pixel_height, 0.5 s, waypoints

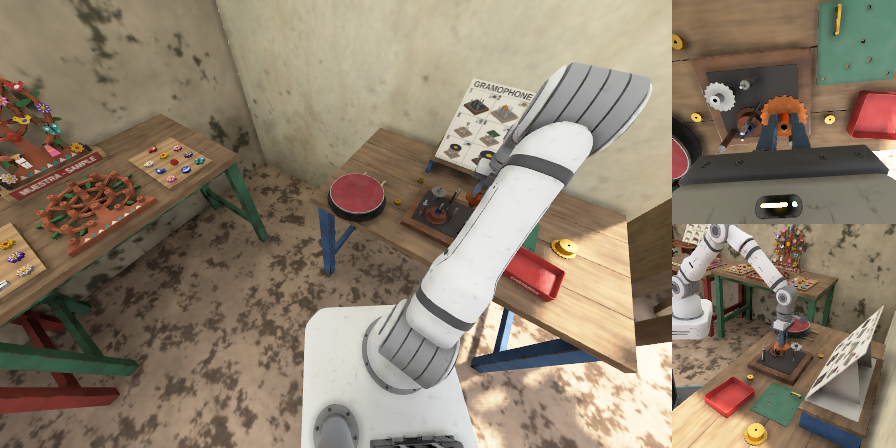R 493 578 538, -1 100 0, 82 0 -57, 17. Base. Camera 741, 0 81 58, 100 0 0

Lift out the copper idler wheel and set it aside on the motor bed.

R471206096501500499483 B500500500
